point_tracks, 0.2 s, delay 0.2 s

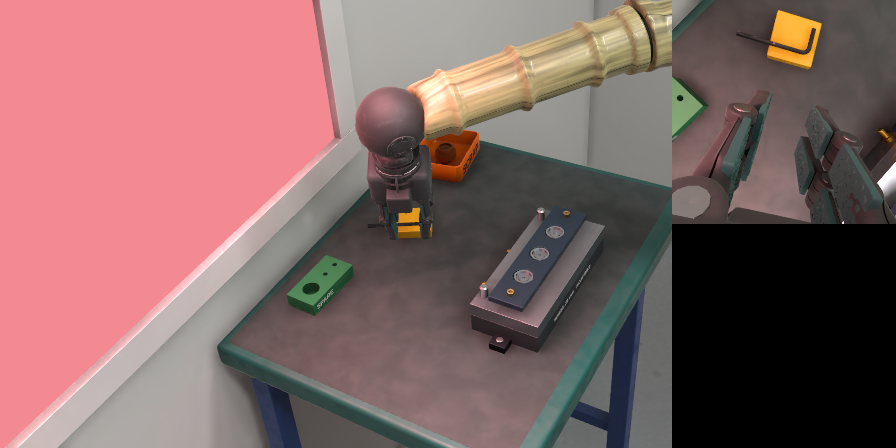R 105 -8 1332, 16 51 85, 98 -3 -18, 33. Camera 1746, -13 -77 -62
0: (398.8, 171.3, 1.231)
1: (389.4, 218.0, 1.337)
2: (426.0, 217.0, 1.327)

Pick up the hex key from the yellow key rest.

0: (379.5, 173.1, 1.262)
1: (375.3, 224.0, 1.364)
2: (403.5, 200.2, 1.373)
